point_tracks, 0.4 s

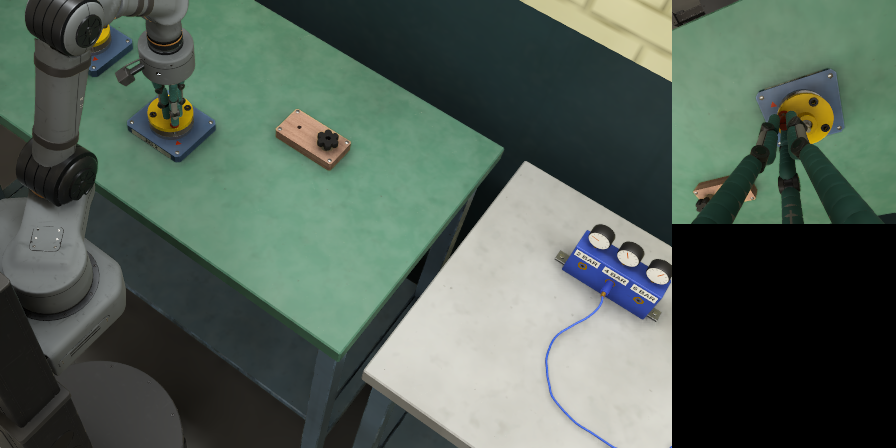R -325 -219 1685, -9 55 83, -98 -21 3, 12. Base. Camera 1401, 9 -55 -83
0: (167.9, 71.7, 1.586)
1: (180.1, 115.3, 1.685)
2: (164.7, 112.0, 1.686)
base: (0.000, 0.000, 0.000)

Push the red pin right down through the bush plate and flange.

0: (168.2, 75.2, 1.594)
1: (177.6, 117.7, 1.693)
2: (168.0, 115.7, 1.694)
